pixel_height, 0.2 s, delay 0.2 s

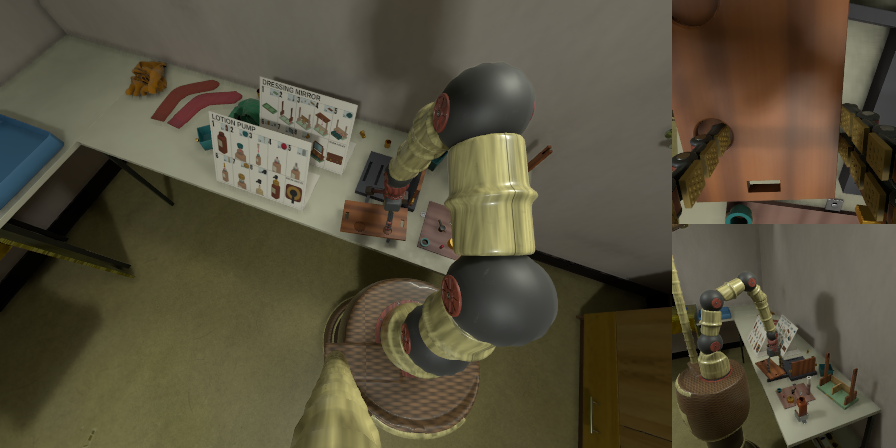R 204 907 420, 8 100 -1, 15 0 99, 93. Base. Head 2 67. Camera 985, 0 92 39, 100 0 0

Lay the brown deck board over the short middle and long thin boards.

R392208127500500500491 B500500500
